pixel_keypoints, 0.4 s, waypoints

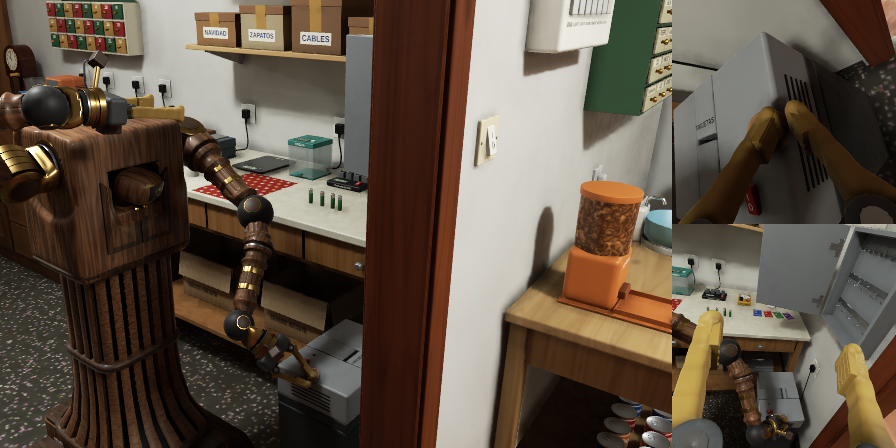R -328 -219 1128, 72 -13 68, 68 32 -66, 100. L -68 370 1429, 76 64 14, -51 71 -48, 5. Camera 1384, 1 -94 -35

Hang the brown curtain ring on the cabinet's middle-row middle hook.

R264326499 L432682499468733500472724497
